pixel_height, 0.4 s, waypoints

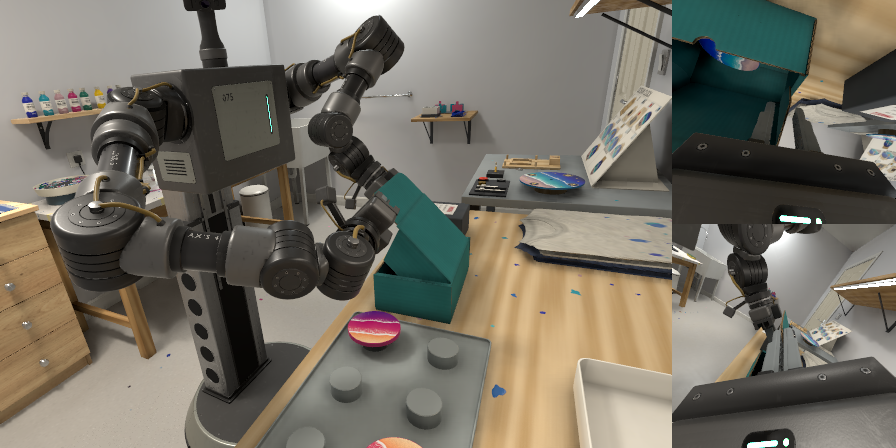R 59 231 675, 33 -11 94, 63 -71 -31, 2. L 157 324 825, 69 64 -33, 42 2 91, 26. Base. Camera 449, -3 37 93, 100 8 0

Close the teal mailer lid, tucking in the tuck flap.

R377200218500500500502 L410209138500500500500
